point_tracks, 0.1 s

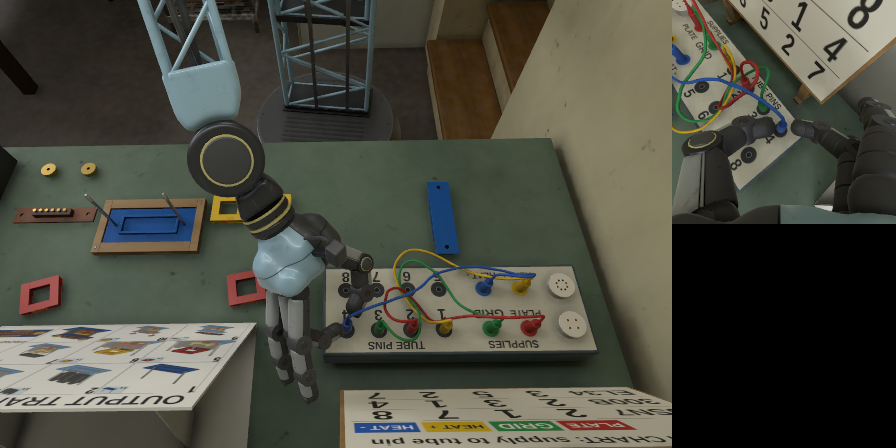R 15 137 577, 51 77 38, -65 63 -42, 18, tips 0 -23 158, 30 103 173, 0 19 161, -30 102 172. Camera 678, -2 -48 -88
0: (299.4, 258.1, 0.531)
1: (354.8, 312.2, 0.585)
2: (337.1, 332.6, 0.569)
3: (0.000, -0.023, 0.158)
4: (0.030, 0.103, 0.173)
5: (0.000, 0.019, 0.161)
6: (-0.030, 0.102, 0.172)

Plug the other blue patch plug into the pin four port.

0: (309.1, 259.1, 0.513)
1: (356.0, 312.6, 0.581)
2: (338.7, 332.6, 0.564)
3: (0.000, -0.022, 0.158)
4: (0.030, 0.118, 0.162)
5: (0.000, 0.019, 0.160)
6: (-0.030, 0.121, 0.161)
